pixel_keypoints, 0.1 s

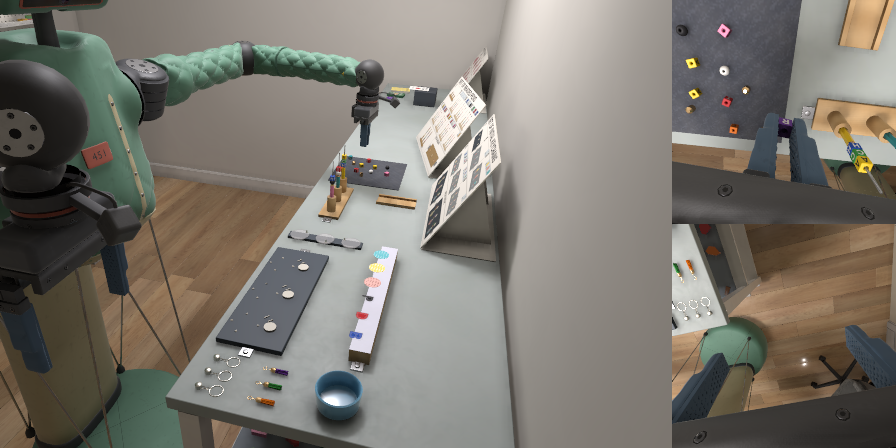R -259 95 495, -5 87 49, -23 46 -86, 110. L 91 -262 1549, -4 87 49, -34 45 -83, 12. Base. Camera 1526, 4 -87 -48

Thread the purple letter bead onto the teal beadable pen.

L524314466520374469522371465 B500500500
